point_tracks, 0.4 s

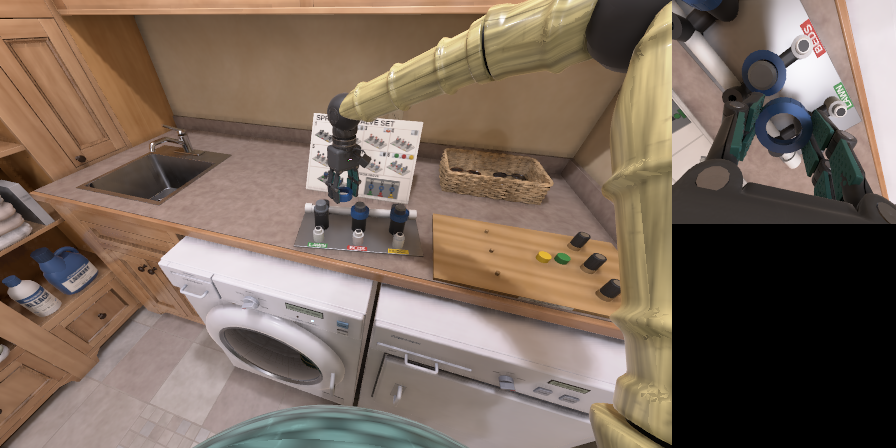R 22 -98 753, 0 77 64, -84 35 -41, 55. Base. Camera 558, 0 -76 -65
0: (343.0, 154.0, 0.676)
1: (352.2, 187.5, 0.768)
2: (331.9, 194.6, 0.738)
base: (0.000, 0.000, 0.000)

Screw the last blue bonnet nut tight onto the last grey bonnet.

0: (321.3, 155.8, 0.681)
1: (330.6, 188.8, 0.774)
2: (314.1, 196.3, 0.741)
